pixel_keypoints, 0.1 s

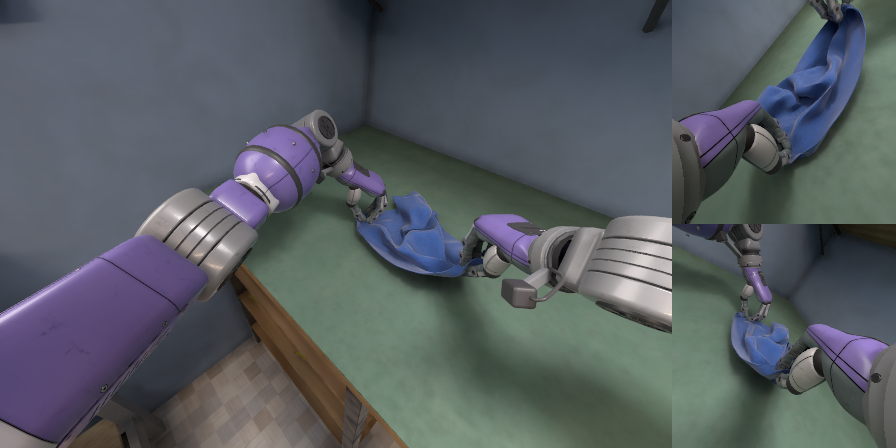R 211 66 416, -2 58 81, -5 -81 58, 0, tips 15 42 123, 21 55 125, 4 52 124, -12 50 122. L 66 -14 610, 1 74 67, -100 6 -4, 1, tips 16 -42 120, 21 -55 123, 4 -62 123, -12 -59 121. Base. Head 5 42. Camera 410, 0 -74 -67

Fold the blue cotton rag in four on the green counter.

R676494502t501513495i499491497m500498499r500500500 L531424507524492505530492505t501496499i500502500m500503500r500501500
